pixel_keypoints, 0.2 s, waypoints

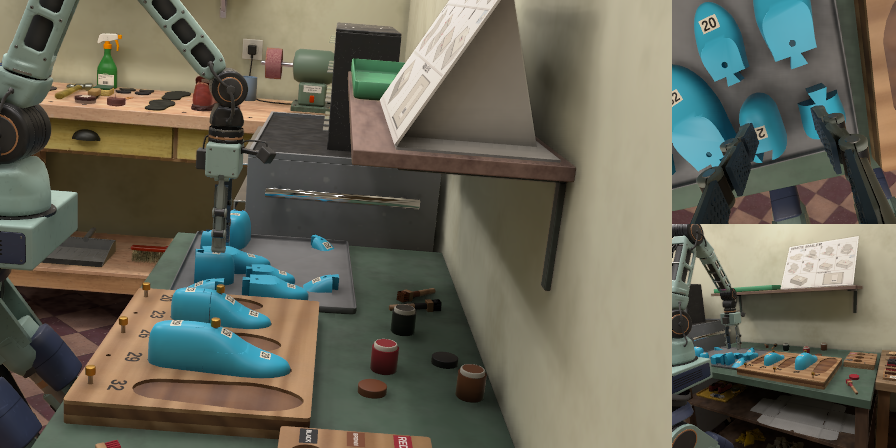R -217 23 1642, -8 96 25, 1 25 -97, 58. Base. Camera 573, 8 -96 -26

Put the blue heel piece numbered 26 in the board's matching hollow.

R387426518386509518383526519 B500500500
